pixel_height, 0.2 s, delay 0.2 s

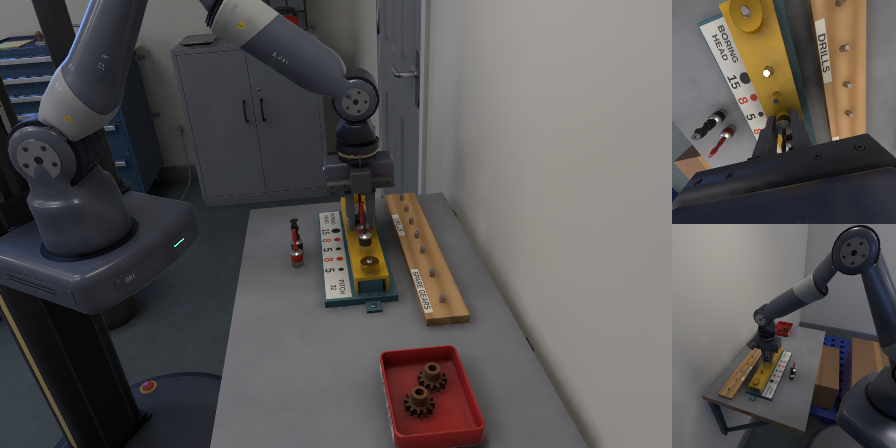R 14 436 757, 0 100 0, 100 0 7, 20. Base. Camera 502, -3 50 87, 100 7 0

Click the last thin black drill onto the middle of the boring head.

R360225057500500500480 B500500500
